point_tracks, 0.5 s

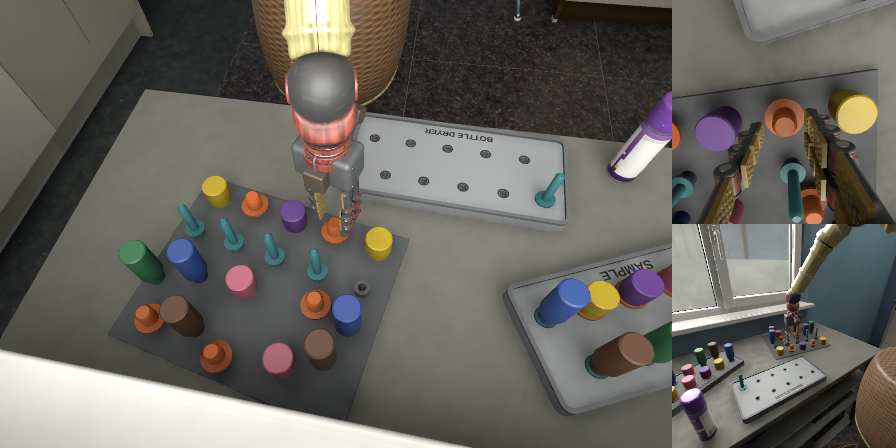R -4 -16 737, 4 51 86, 89 37 -27, 43. Base. Camera 711, -4 -51 -86
0: (328.6, 169.9, 0.634)
1: (316.4, 206.7, 0.746)
2: (349.1, 220.3, 0.729)
base: (0.000, 0.000, 0.000)

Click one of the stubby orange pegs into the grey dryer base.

0: (330.0, 183.9, 0.663)
1: (323.7, 220.0, 0.771)
2: (343.7, 228.4, 0.761)
